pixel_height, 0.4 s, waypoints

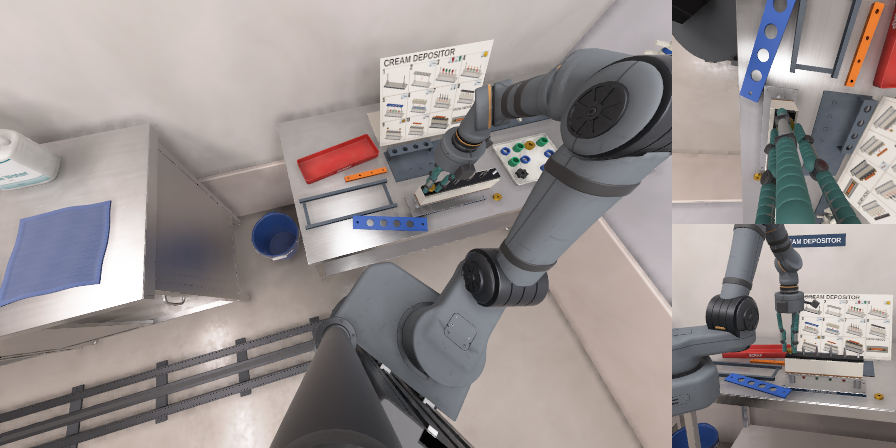R 303 618 371, 0 100 0, -91 0 42, 28. Base. Camera 765, 0 93 36, 100 0 0

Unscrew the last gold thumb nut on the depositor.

R430185147500511500510 B500500500
